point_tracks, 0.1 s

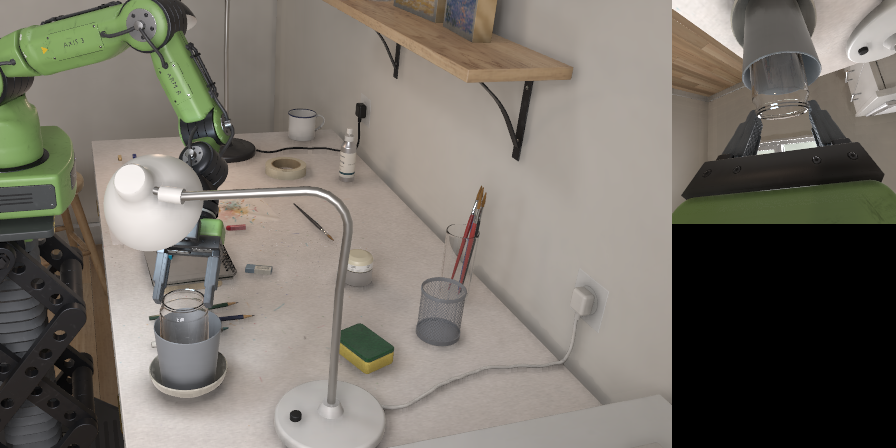R -233 110 1124, -7 92 -38, 100 7 0, 66. Camera 764, 6 -90 -43
0: (193.6, 222.9, 1.170)
1: (154.6, 293.2, 1.124)
2: (210.6, 297.4, 1.124)

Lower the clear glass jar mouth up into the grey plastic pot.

0: (193.5, 234.1, 1.176)
1: (157.3, 305.2, 1.132)
2: (209.1, 308.6, 1.132)
